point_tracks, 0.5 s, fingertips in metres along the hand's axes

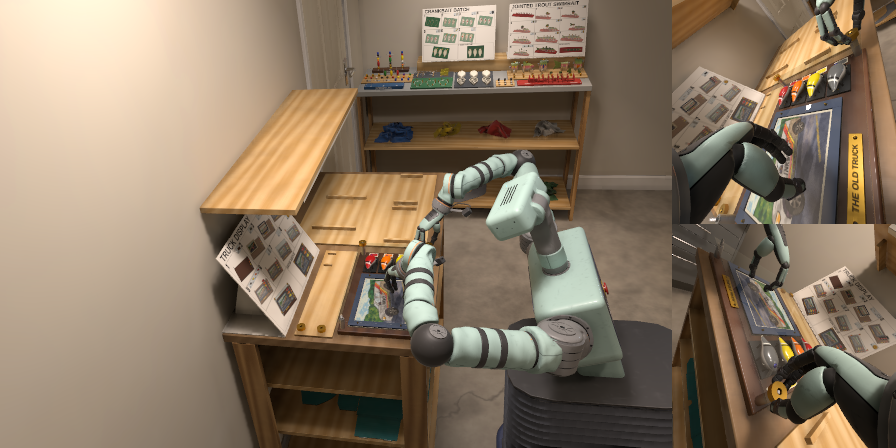R 293 64 1776, 10 84 53, -94 26 -23, 15, tips 7 25 104, 21 51 105, 5 54 105. L 179 192 1592, 10 84 53, 61 37 -70, 30, tips 13 -18 105, 20 -61 105, 5 -60 105. Base. Camera 1085, -10 -84 -53
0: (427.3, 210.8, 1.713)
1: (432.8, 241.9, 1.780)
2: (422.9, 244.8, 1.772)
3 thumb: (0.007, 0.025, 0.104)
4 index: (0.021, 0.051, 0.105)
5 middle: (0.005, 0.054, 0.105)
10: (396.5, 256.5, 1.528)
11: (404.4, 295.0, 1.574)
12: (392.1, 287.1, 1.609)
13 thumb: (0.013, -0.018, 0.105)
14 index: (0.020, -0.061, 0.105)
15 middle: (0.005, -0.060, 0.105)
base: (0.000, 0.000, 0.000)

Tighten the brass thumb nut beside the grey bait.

0: (427.0, 208.2, 1.709)
1: (432.3, 239.0, 1.779)
2: (422.6, 242.6, 1.767)
3 thumb: (0.007, 0.024, 0.104)
4 index: (0.021, 0.053, 0.105)
5 middle: (0.005, 0.055, 0.105)
10: (396.2, 259.8, 1.534)
11: (404.4, 298.2, 1.579)
12: (391.8, 290.0, 1.615)
15 middle: (0.006, -0.062, 0.106)
